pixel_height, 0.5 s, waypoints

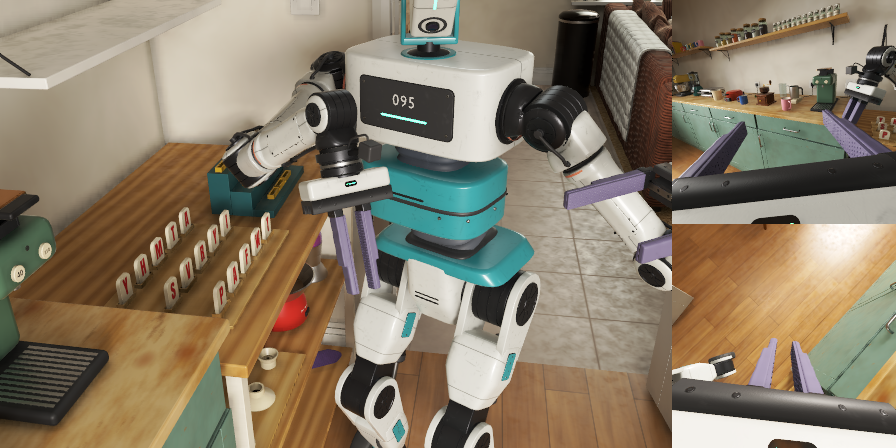R 23 550 891, 15 93 -34, -91 0 -41, 24. L 323 394 763, -94 7 -33, -33 -5 94, 128. Base. Camera 760, -1 45 89, 100 3 0

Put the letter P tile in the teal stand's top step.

R360282210 L606222366 B500500357
